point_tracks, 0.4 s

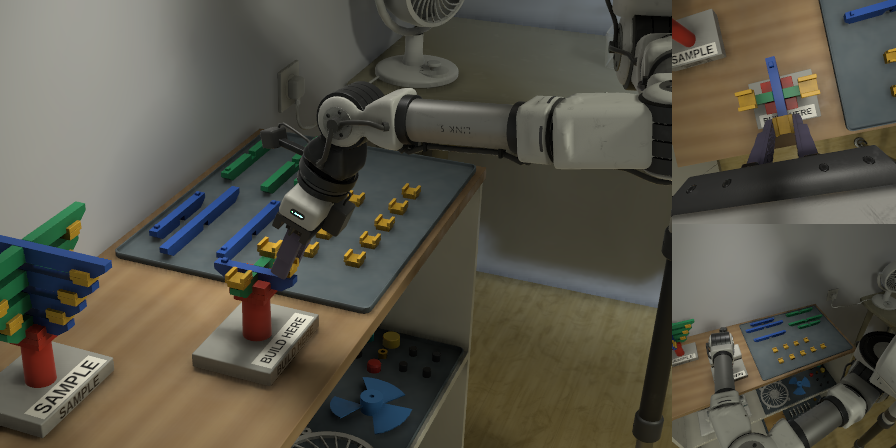R -59 45 1381, -35 75 56, 40 -42 82, 25. Base. Camera 814, 1 -89 -46
0: (320.6, 184.9, 1.314)
1: (278.9, 268.2, 1.363)
2: (294.7, 251.8, 1.400)
base: (0.000, 0.000, 0.000)

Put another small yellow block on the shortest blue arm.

0: (320.6, 186.8, 1.315)
1: (276.3, 272.7, 1.358)
2: (297.3, 250.9, 1.407)
